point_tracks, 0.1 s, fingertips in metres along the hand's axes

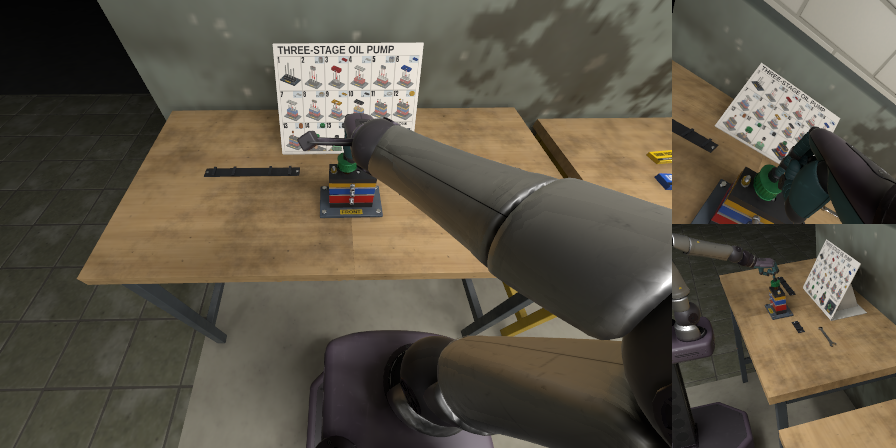R 29 -163 609, -9 26 96, 1 -96 27, 0, tips 21 44 80, 17 49 125, 6 44 74, -10 40 66, -23 39 59. Camera 592, 0 -58 -82
0: (356.8, 116.1, 0.494)
1: (347.9, 154.5, 0.606)
2: (347.9, 146.5, 0.612)
3 thumb: (0.021, 0.044, 0.080)
4 index: (0.017, 0.049, 0.125)
5 middle: (0.006, 0.044, 0.074)
6 ring: (-0.010, 0.040, 0.066)
7 little: (-0.023, 0.039, 0.059)

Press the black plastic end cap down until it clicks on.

0: (358.3, 108.8, 0.485)
1: (349.1, 149.8, 0.597)
2: (349.1, 141.9, 0.602)
4 index: (0.017, 0.051, 0.126)
5 middle: (0.006, 0.044, 0.075)
